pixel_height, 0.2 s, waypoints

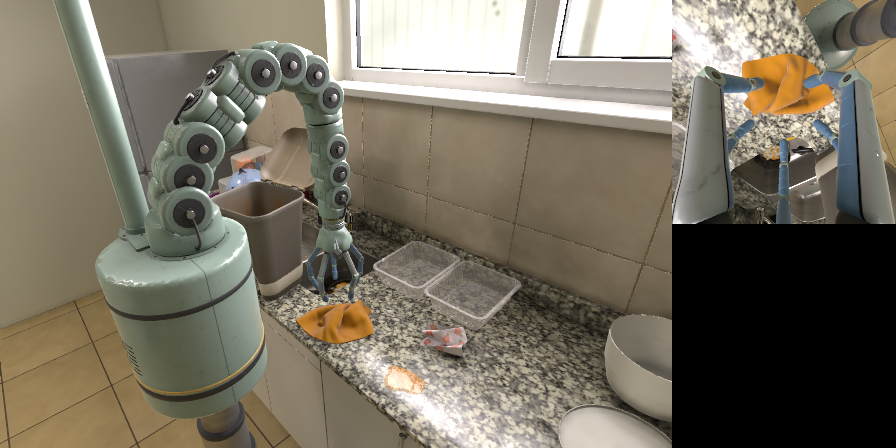R -30 656 912, -1 100 -1, -66 0 75, 99, tips 0 -56 191, 54 -17 192, 33 45 192, -33 45 191, -53 -17 192. Camera 790, -2 45 89, 100 5 0

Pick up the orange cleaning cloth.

R335288126501500499501t500499500i500500500m501500500r500501499l500500500
